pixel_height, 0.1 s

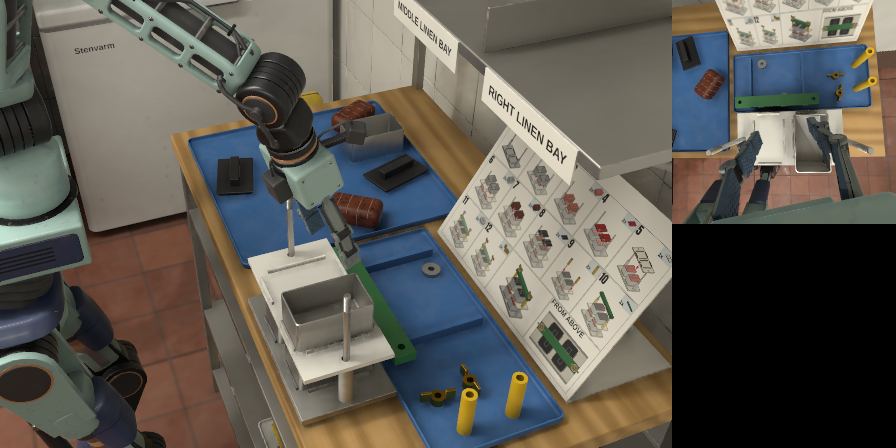R -7 748 876, 24 95 17, 56 1 -83, 79. Base. Camera 970, 0 64 77, 100 0 0

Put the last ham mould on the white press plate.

R347214218500481502500 B500500500
